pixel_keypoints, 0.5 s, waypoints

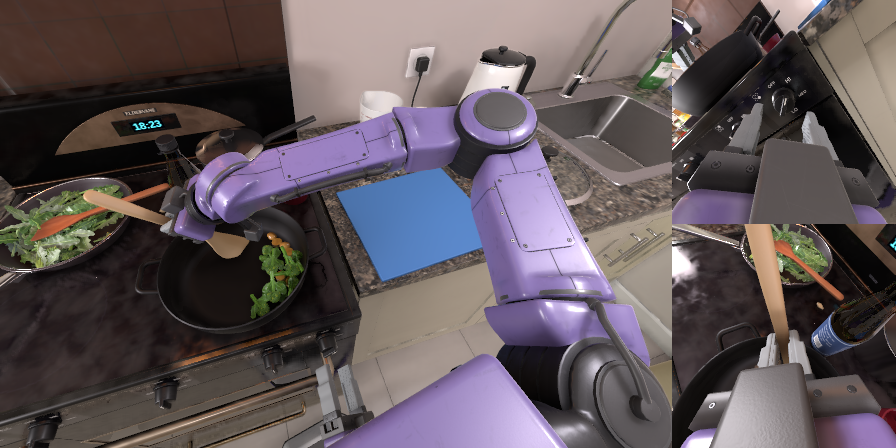R -291 -2 513, -75 22 62, 7 -91 40, 16. L -2 283 541, -28 -73 62, 62 36 70, 56. Base. Head -26 50. Camera 1445, 0 -64 -77

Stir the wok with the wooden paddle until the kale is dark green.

R384465522371491576376478562 L518837498510722498485722498 B500500500 E500500
